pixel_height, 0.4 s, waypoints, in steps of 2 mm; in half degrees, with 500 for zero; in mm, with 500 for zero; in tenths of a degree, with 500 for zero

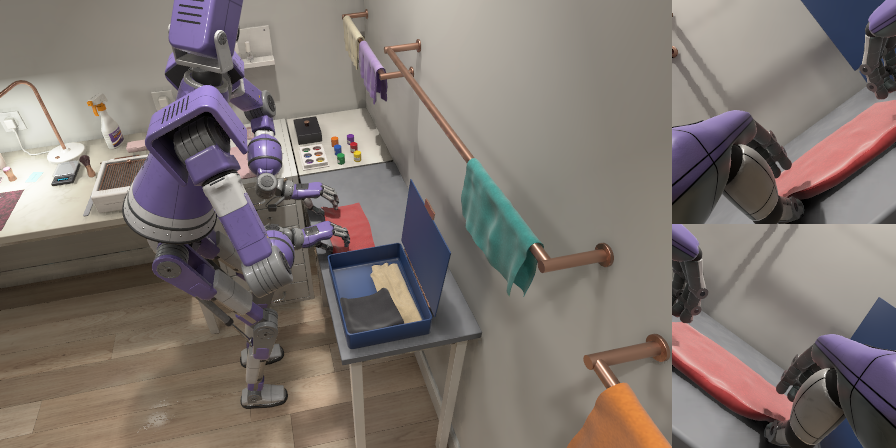R -57 1007 1073, 54 82 19, 78 -57 26, 33, tips 15 23 124, 21 71 126, 4 71 126, -12 69 121. L -86 1007 1241, 57 82 0, -82 57 -1, 34, tips 15 -22 125, 21 -72 126, 4 -70 125, -12 -71 122. Base. Camera 1757, -4 65 76, 100 6 0

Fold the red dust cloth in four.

R336242376499500501502t500499500i500501500m500501500r500504500 L328208376500500502503t500501500i500499500m500498500r500499500 B500500500
